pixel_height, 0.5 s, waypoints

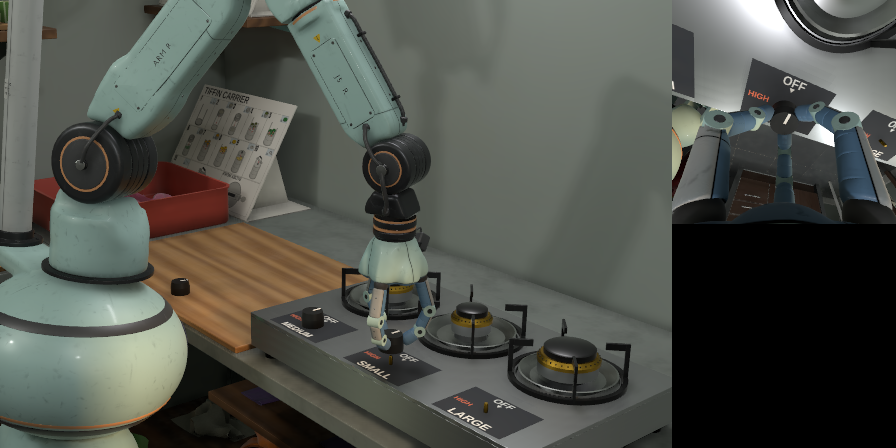R 82 554 1302, -1 100 1, 51 2 -86, 27, tips 0 -21 144, 18 12 144, -18 11 144. Base. Camera 673, 0 29 96, 100 -1 0

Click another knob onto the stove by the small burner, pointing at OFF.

R390345103499500500506t500536474i456474455m543474454 B500500500
